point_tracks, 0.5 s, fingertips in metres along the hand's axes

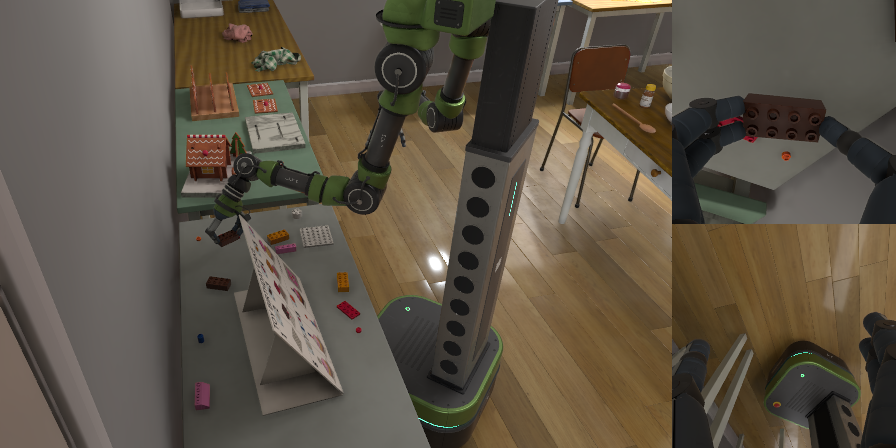R 205 -335 2318, -3 79 61, 100 -3 8, 126, tips 0 -75 146, 12 74 147, -12 74 147. L -330 38 1699, -15 78 61, -67 37 -64, 57, tips 0 36 137, 12 -38 139, -12 -38 139. Base. Camera 1843, 0 -81 -59
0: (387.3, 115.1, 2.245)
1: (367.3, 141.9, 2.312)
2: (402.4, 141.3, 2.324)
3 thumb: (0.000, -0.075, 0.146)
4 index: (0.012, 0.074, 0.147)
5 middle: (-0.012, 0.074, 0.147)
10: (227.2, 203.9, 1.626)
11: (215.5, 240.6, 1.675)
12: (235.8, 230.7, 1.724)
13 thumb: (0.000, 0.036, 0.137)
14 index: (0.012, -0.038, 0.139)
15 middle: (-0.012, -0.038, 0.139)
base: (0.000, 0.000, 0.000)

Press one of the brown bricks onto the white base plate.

0: (387.2, 115.1, 2.245)
1: (367.1, 141.9, 2.312)
2: (402.2, 141.4, 2.324)
10: (274.4, 197.2, 1.646)
11: (258.9, 229.3, 1.706)
12: (277.4, 225.7, 1.737)
13 thumb: (0.000, 0.009, 0.127)
14 index: (0.012, -0.014, 0.132)
15 middle: (-0.012, -0.014, 0.132)
